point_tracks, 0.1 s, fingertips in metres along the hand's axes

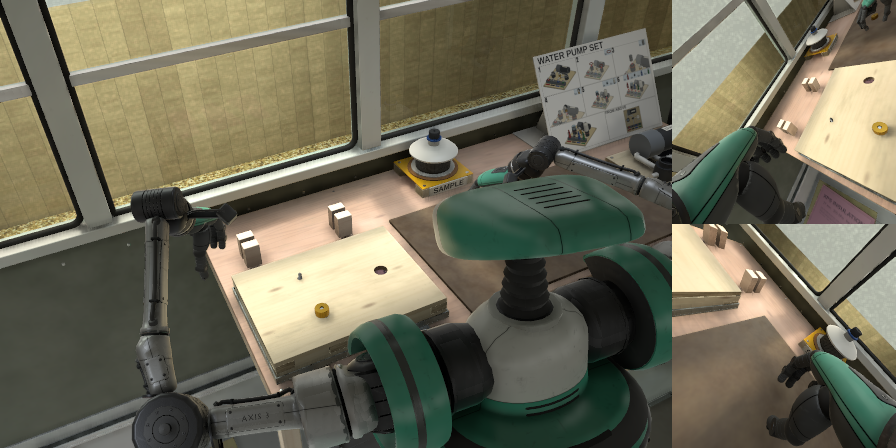R 362 -29 1459, 4 80 60, -73 -39 56, 46, tips 15 16 124, 24 77 125, 6 78 126, -9 40 66, -21 39 60. L -231 62 1133, 6 79 61, -16 61 -78, 70, tips 15 -4 124, 21 -89 126, 4 -90 125, -13 -90 122, -28 -92 108. Base. Camera 950, -6 -79 -60
0: (492.3, 168.2, 1.387)
1: (498.7, 216.2, 1.440)
2: (474.6, 205.8, 1.478)
3 thumb: (0.015, 0.016, 0.124)
4 index: (0.024, 0.077, 0.125)
5 middle: (0.006, 0.078, 0.126)
6 ring: (-0.009, 0.040, 0.066)
7 little: (-0.021, 0.039, 0.060)
10: (198.2, 203.9, 1.060)
11: (202.8, 272.7, 1.098)
12: (218.1, 240.9, 1.168)
13 thumb: (0.015, -0.004, 0.124)
14 index: (0.021, -0.089, 0.126)
15 middle: (0.004, -0.090, 0.125)
16 ring: (-0.013, -0.090, 0.122)
17 little: (-0.028, -0.092, 0.108)
base: (0.000, 0.000, 0.000)

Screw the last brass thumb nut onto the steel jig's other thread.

0: (512.9, 159.4, 1.422)
1: (518.0, 206.9, 1.475)
2: (495.0, 195.9, 1.515)
3 thumb: (0.015, 0.017, 0.124)
10: (198.2, 203.8, 1.060)
11: (202.7, 272.7, 1.098)
12: (218.1, 240.9, 1.169)
15 middle: (0.004, -0.090, 0.126)
